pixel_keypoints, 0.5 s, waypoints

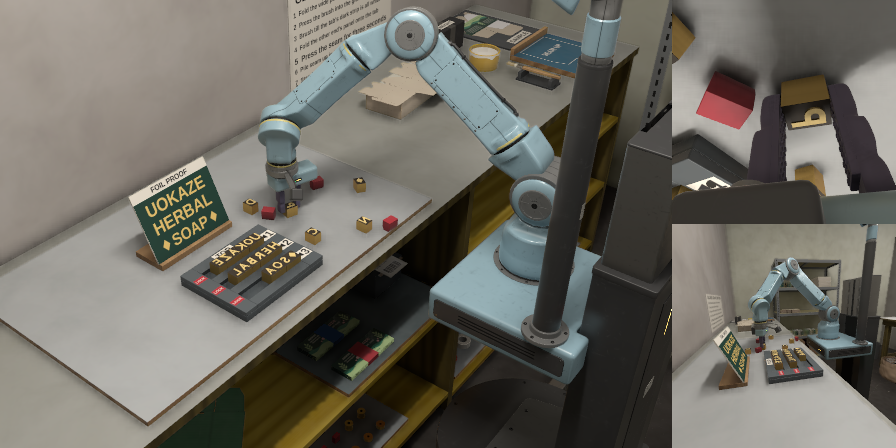R -114 -39 1846, 0 82 57, 83 -32 46, 26. Camera 1064, 0 -82 -57

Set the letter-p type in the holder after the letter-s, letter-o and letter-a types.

R443375479442451483449446477
